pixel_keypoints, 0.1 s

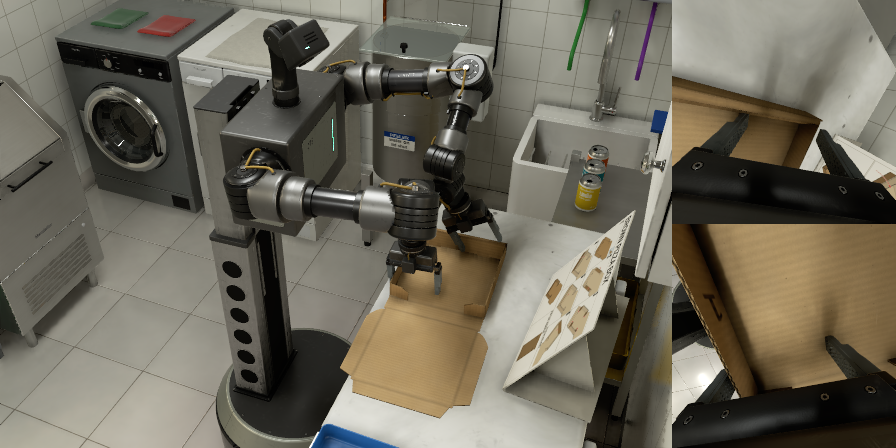R 203 157 1872, 11 79 60, 92 15 -36, 109. L 384 47 1937, 50 71 50, 84 -26 -47, 94. Base. Camera 1290, -3 -79 -61

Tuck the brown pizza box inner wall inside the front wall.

R578546503552588503601609504 L624476506665513505623530509
